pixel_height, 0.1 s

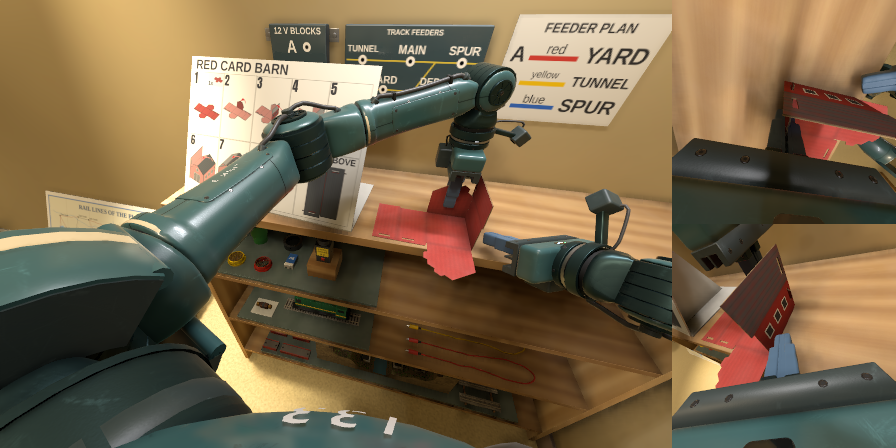R 277 305 327, -25 44 86, 97 10 23, 0. L 234 294 434, 2 100 1, -26 1 -97, 1. Base. Camera 333, 0 64 77, 100 0 0

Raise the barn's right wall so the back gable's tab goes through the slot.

R492238028500500500501 L448200038500500500513 B500500500
